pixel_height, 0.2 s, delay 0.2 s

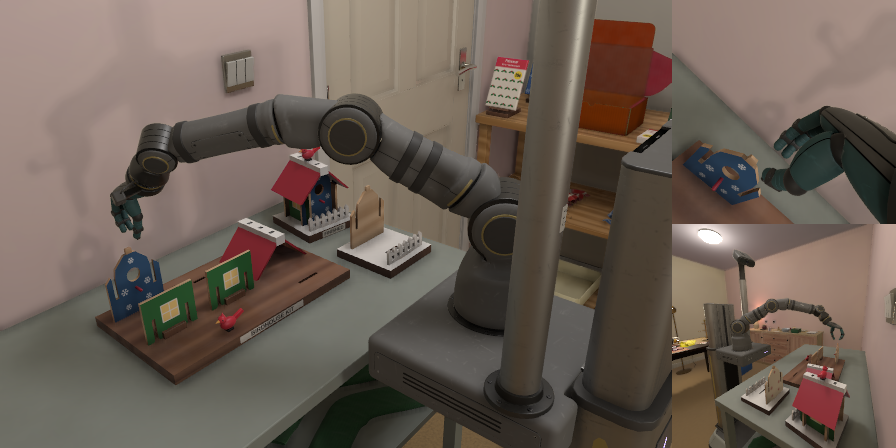R -389 496 1000, -7 100 6, -74 -9 67, 23, tips 13 21 104, 18 57 105, 4 58 105. Base. Camera 688, -1 45 90, 100 3 0

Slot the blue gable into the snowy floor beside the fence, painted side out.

R122236180501500501501t500501500i500500500m500500500 B500500500
